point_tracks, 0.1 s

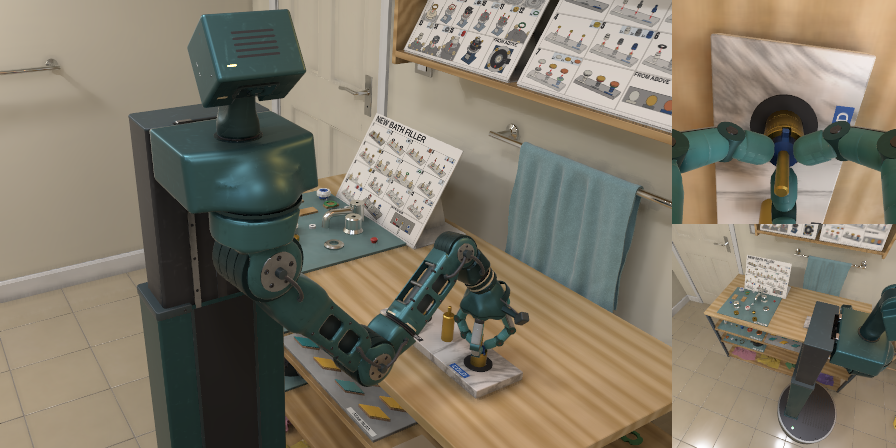R 293 255 1444, -1 91 42, -99 5 -12, 16, tips 0 -17 136, 14 8 135, -14 8 135. Base. Camera 899, 1 -91 -42
0: (484.4, 297.5, 1.393)
1: (487.0, 347.4, 1.446)
2: (469.8, 348.6, 1.442)
3: (0.000, -0.017, 0.136)
4: (0.014, 0.008, 0.135)
5: (-0.014, 0.008, 0.135)
base: (0.000, 0.000, 0.000)

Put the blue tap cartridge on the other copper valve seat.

0: (484.3, 297.7, 1.393)
1: (483.4, 347.9, 1.445)
2: (473.1, 348.6, 1.443)
3: (0.000, -0.014, 0.135)
4: (0.010, 0.006, 0.133)
5: (-0.010, 0.006, 0.133)
